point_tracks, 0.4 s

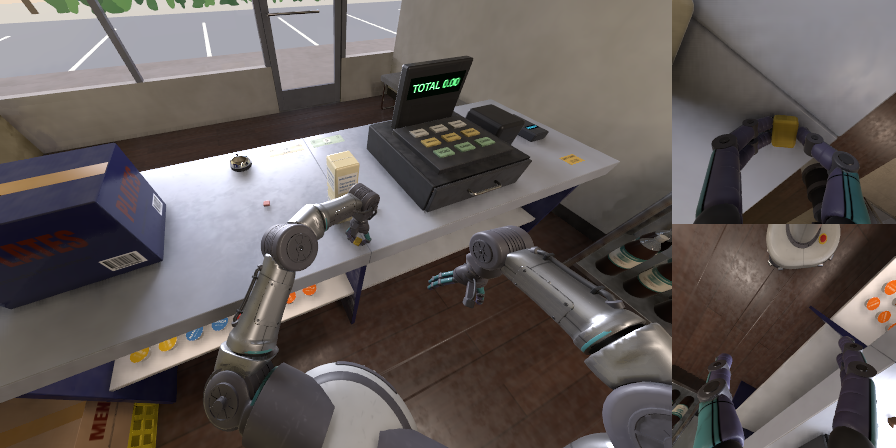R 255 146 481, 0 64 77, -92 -29 25, 83, tips 0 -50 96, 8 49 97, -8 49 97. L 66 51 676, 0 65 76, 84 41 -35, 17, tips 0 15 96, 8 -14 96, -8 -14 96. Camera 563, 0 -64 -77
0: (481.8, 263.1, 0.389)
1: (479.7, 300.3, 0.469)
2: (429.1, 282.5, 0.494)
3: (0.000, -0.050, 0.096)
4: (0.008, 0.049, 0.097)
5: (-0.008, 0.049, 0.097)
10: (360.1, 212.7, 0.585)
11: (362.2, 242.5, 0.670)
12: (351.4, 237.1, 0.683)
13: (0.000, 0.015, 0.096)
14: (0.008, -0.014, 0.096)
15: (-0.008, -0.014, 0.096)

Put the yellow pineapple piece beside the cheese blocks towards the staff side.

0: (481.8, 263.1, 0.389)
1: (479.7, 300.3, 0.468)
2: (429.0, 282.5, 0.494)
10: (360.1, 212.7, 0.585)
11: (363.0, 242.9, 0.669)
12: (350.5, 236.7, 0.684)
13: (0.000, 0.018, 0.095)
14: (0.008, -0.017, 0.096)
15: (-0.008, -0.018, 0.096)
